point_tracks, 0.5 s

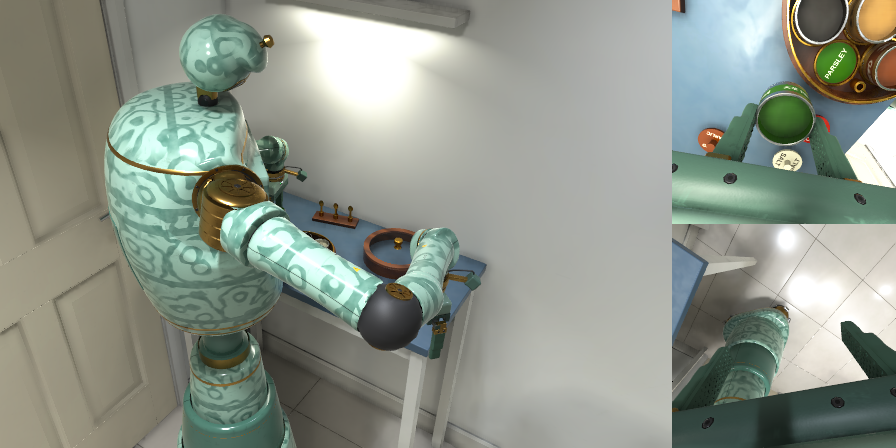R 177 220 1174, -3 83 55, 28 54 -80, 110. L -186 -38 1752, -3 82 57, -31 53 -79, 53. Base. Camera 1051, 3 -83 -55
0: (428.3, 285.3, 1.108)
1: (409.4, 309.8, 1.226)
2: (434.7, 353.6, 1.122)
10: (272.7, 176.3, 1.684)
11: (269.3, 216.8, 1.724)
12: (278.6, 204.5, 1.781)
base: (0.000, 0.000, 0.000)

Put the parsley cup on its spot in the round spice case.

0: (428.3, 285.3, 1.107)
1: (409.4, 309.8, 1.226)
2: (434.7, 353.5, 1.122)
10: (280.9, 190.4, 1.632)
11: (275.3, 230.4, 1.676)
12: (288.5, 220.4, 1.722)
